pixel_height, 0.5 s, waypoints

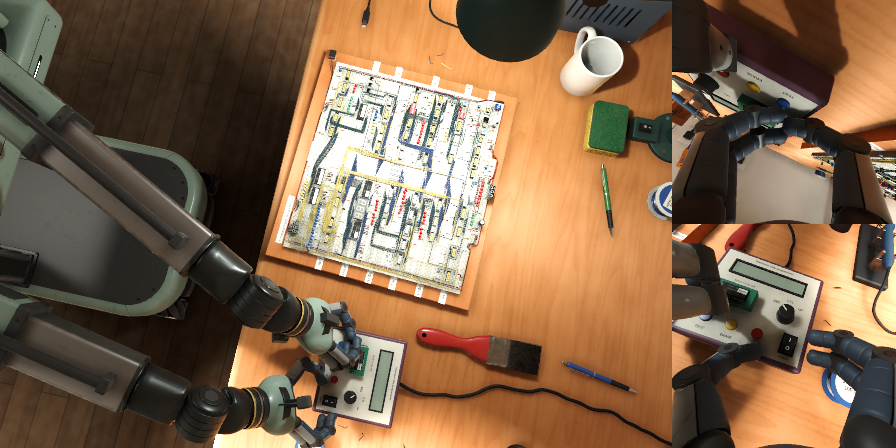R -18 967 -139, 71 71 -2, 14 -16 -98, 44, tips 0 -30 129, 12 31 130, -12 31 130. L 28 967 -44, 60 76 -27, -3 35 93, 0, tips 0 7 129, 12 -7 131, -12 -3 129. Camera 1010, 0 99 17, 100 0 0

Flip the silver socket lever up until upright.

R327397031497499501509t500491506i500500500m500500500 L358342057500500500500t500497498i500505498m500501499
